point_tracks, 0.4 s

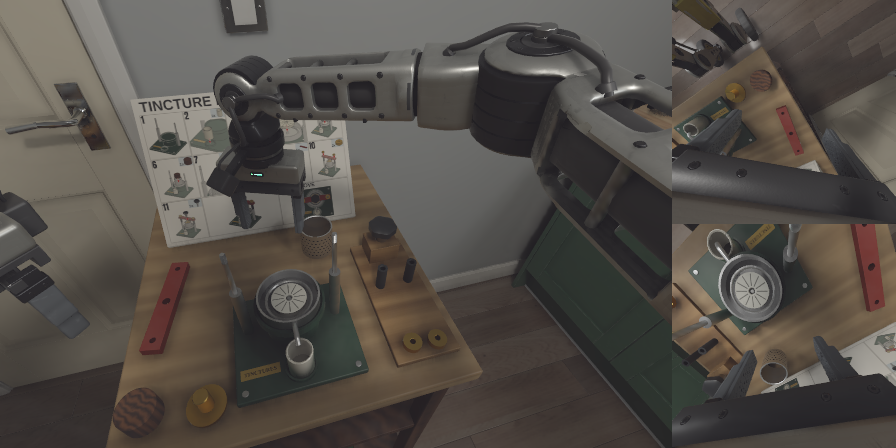R -102 -3 521, 0 74 67, -99 -8 8, 76. L -319 82 352, 0 73 68, -87 -33 35, 107. Base. Camera 1317, 0 -73 -68
0: (259.4, 155.0, 0.440)
1: (300.8, 223.2, 0.517)
2: (242.2, 218.7, 0.525)
10: (-48.3, 216.2, 0.271)
11: (9.2, 276.3, 0.375)
12: (74.7, 325.2, 0.330)
base: (0.000, 0.000, 0.000)

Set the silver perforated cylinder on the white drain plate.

0: (296.5, 151.9, 0.524)
1: (327.3, 215.3, 0.592)
2: (277.5, 202.6, 0.619)
10: (-48.2, 215.7, 0.271)
11: (9.6, 276.0, 0.375)
12: (74.9, 324.7, 0.330)
